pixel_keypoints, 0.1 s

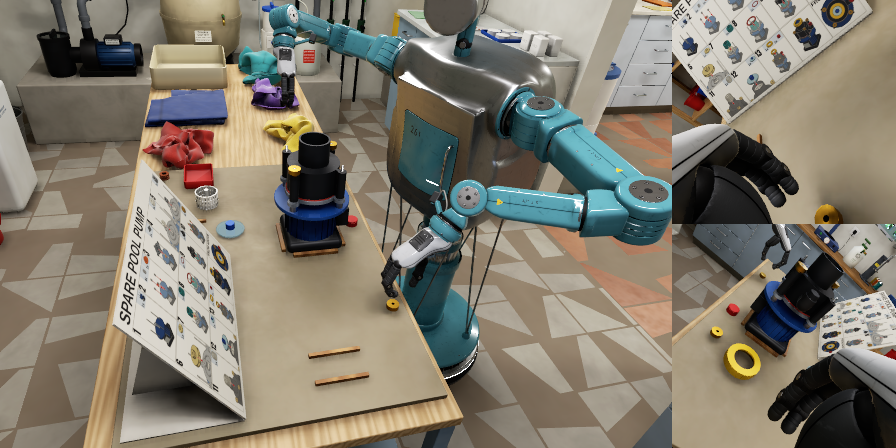R -141 -370 1366, -8 80 59, 6 59 -80, 31, tips 15 23 125, 24 70 126, 6 70 125. L 136 125 950, -7 80 59, 87 -23 43, 36, tips 15 -22 124, 24 -72 125, 7 -72 125. Base. Camera 735, 7 -80 -59

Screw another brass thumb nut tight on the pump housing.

R452249500451305503451317497t500500500i499499499m500500500 L574524503574587502554598505t500500500m500500500 B500500500
